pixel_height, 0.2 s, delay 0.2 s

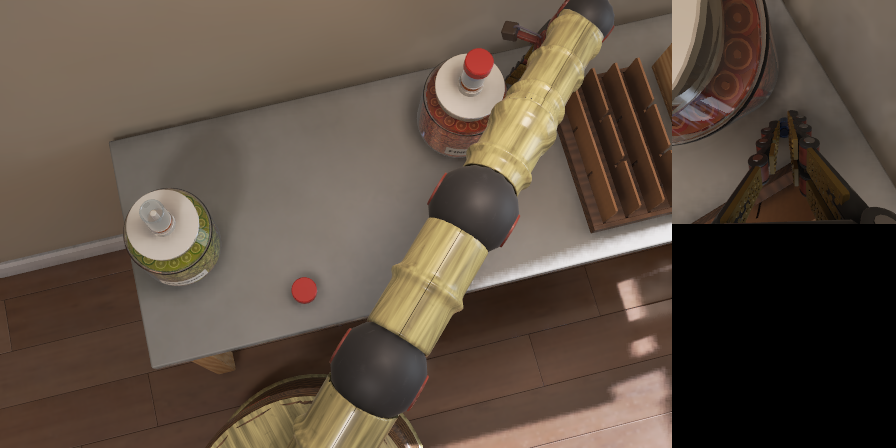R 331 1426 609, -15 99 4, 30 1 95, 10. Camera 1486, 0 97 24, 100 0 0

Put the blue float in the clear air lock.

R529069133500500500490
